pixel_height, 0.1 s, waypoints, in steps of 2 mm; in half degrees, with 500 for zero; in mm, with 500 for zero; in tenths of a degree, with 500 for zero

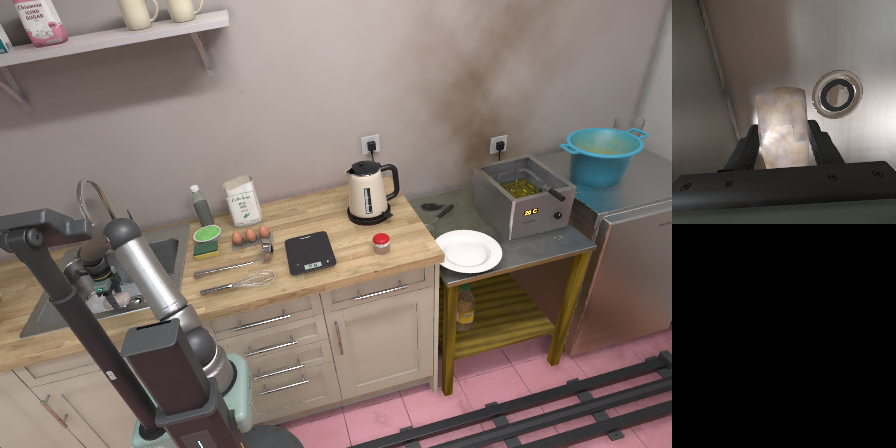R -972 1021 1118, 0 100 0, -18 0 98, 53. Base. Camera 1876, -7 57 82, 99 13 0

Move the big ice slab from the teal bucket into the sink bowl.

R121306407500500500490 B500500500
